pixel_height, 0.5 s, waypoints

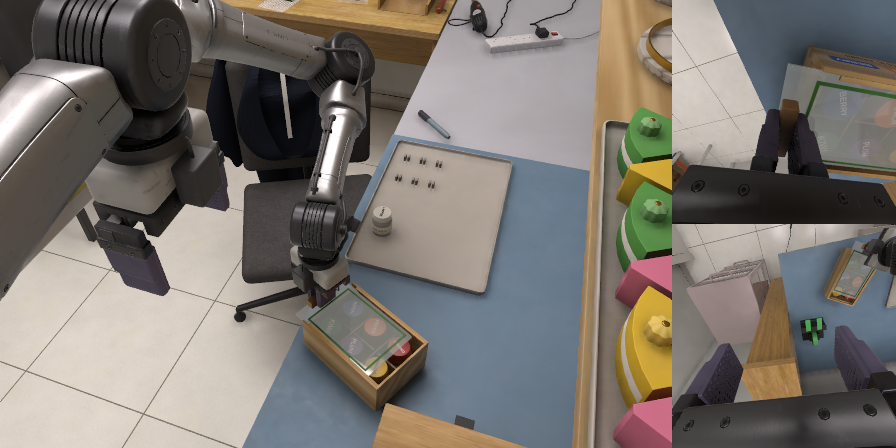R -147 344 334, 0 100 0, 34 0 94, 94. L -48 794 614, 0 100 0, 68 0 -73, 13. Camera 877, -2 71 70, 100 3 0

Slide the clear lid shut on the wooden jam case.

R177232533500500500500 L331301083500499500487
